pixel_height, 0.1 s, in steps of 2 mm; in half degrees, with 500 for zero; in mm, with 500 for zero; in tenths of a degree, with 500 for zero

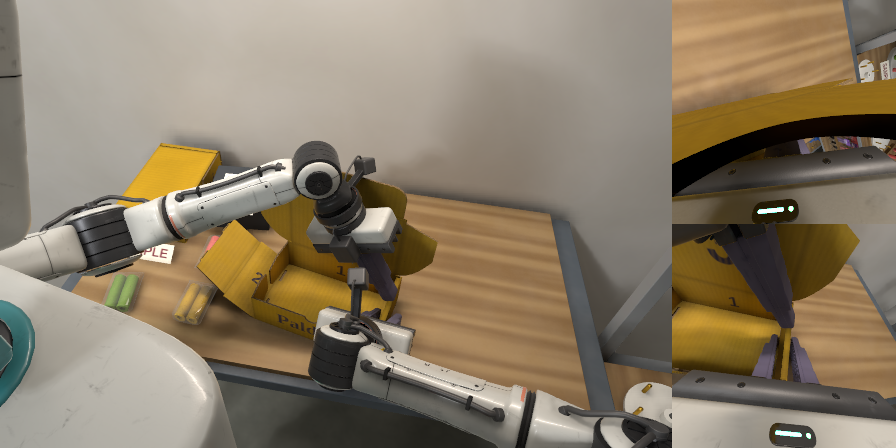R 108 671 450, 34 68 65, 93 -11 -36, 24. L 109 625 474, 46 89 -8, 81 -45 -37, 0. Base. Camera 1517, 3 71 71, 100 -4 0

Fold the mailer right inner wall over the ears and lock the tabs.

R385318423 L381284451501500502500 B500500500
